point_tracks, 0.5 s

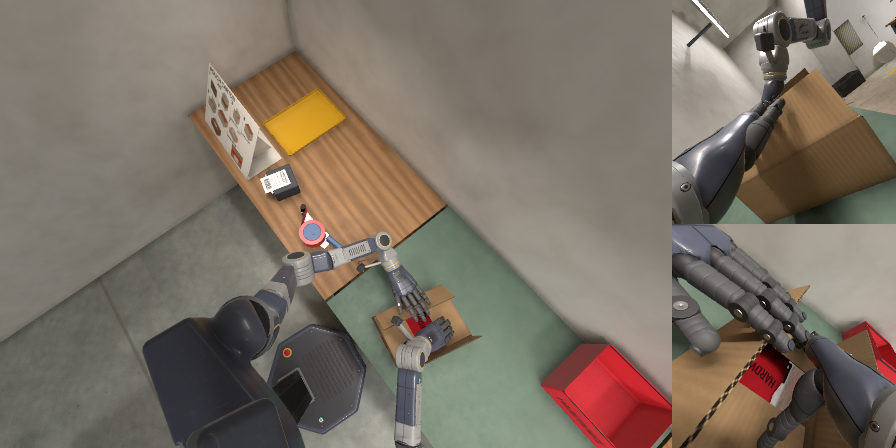R 309 376 1085, 5 33 94, 86 -49 13, 96, tips 15 -31 112, 21 124 112, 4 125 113, -13 125 110, -29 121 89. L 245 278 1109, 32 75 58, -36 -47 81, 31, tips 56 -104 74, 27 -145 94, 4 -155 100, -18 -147 95, -40 -123 85. Base. Camera 1266, -4 -33 -94
0: (431.9, 330.6, 0.972)
1: (409.6, 339.7, 1.078)
2: (437.1, 322.0, 1.093)
3: (0.015, -0.031, 0.112)
4: (0.021, 0.124, 0.112)
5: (0.004, 0.125, 0.113)
6: (-0.013, 0.125, 0.110)
7: (-0.029, 0.121, 0.089)
10: (396.9, 279.5, 1.039)
11: (400.0, 296.3, 1.130)
12: (407.7, 306.0, 1.089)
13: (0.056, -0.104, 0.074)
14: (0.027, -0.145, 0.094)
15: (0.004, -0.155, 0.100)
16: (-0.018, -0.147, 0.095)
17: (-0.040, -0.123, 0.085)
base: (0.000, 0.000, 0.000)

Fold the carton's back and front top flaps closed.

0: (436.0, 330.5, 0.929)
1: (412.3, 340.0, 1.034)
2: (440.7, 321.6, 1.049)
3: (0.016, -0.002, 0.124)
4: (0.021, 0.107, 0.119)
5: (0.004, 0.115, 0.116)
6: (-0.013, 0.119, 0.114)
7: (-0.028, 0.116, 0.094)
10: (403.3, 288.2, 1.043)
11: (402.4, 300.4, 1.144)
12: (409.3, 310.9, 1.110)
13: (0.055, -0.104, 0.074)
14: (0.027, -0.141, 0.100)
15: (0.005, -0.153, 0.103)
16: (-0.017, -0.142, 0.100)
